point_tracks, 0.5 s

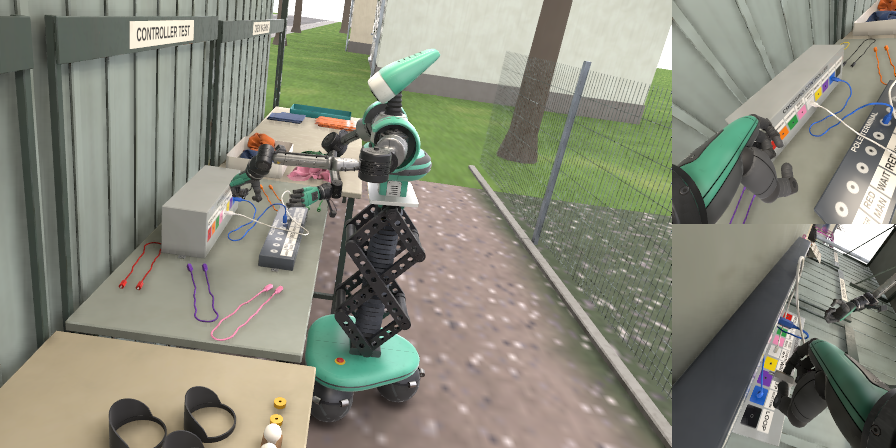R -202 -85 2177, -98 9 17, -14 26 -95, 2, tips 18 35 106, 19 58 107, 6 45 62, -10 42 56, -22 42 51. L -286 -79 1767, 3 81 59, 85 29 -44, 15, tips 17 -26 106, 17 -68 108, 6 -44 74, -10 -40 66, -21 -39 59. Base. Camera 1646, 13 -92 -36
0: (314.0, 199.0, 2.156)
1: (285.8, 201.3, 2.187)
2: (284.5, 202.6, 2.166)
3: (0.018, 0.035, 0.106)
4: (0.019, 0.058, 0.107)
5: (0.006, 0.045, 0.062)
6: (-0.010, 0.042, 0.056)
7: (-0.022, 0.042, 0.051)
10: (243.4, 167.3, 1.696)
11: (252.4, 200.3, 1.760)
12: (244.2, 197.5, 1.775)
13: (0.017, -0.026, 0.106)
14: (0.017, -0.068, 0.108)
15: (0.006, -0.044, 0.074)
16: (-0.010, -0.040, 0.066)
17: (-0.021, -0.039, 0.059)
base: (0.000, 0.000, 0.000)

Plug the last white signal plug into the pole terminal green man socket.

0: (313.7, 200.6, 2.159)
1: (285.5, 203.3, 2.189)
2: (284.4, 204.4, 2.170)
3: (0.021, 0.058, 0.090)
4: (0.023, 0.036, 0.092)
5: (0.006, 0.045, 0.063)
6: (-0.011, 0.042, 0.056)
10: (243.4, 167.3, 1.696)
11: (252.4, 200.3, 1.760)
12: (244.2, 197.4, 1.775)
15: (0.006, -0.043, 0.074)
16: (-0.010, -0.040, 0.065)
17: (-0.021, -0.040, 0.059)
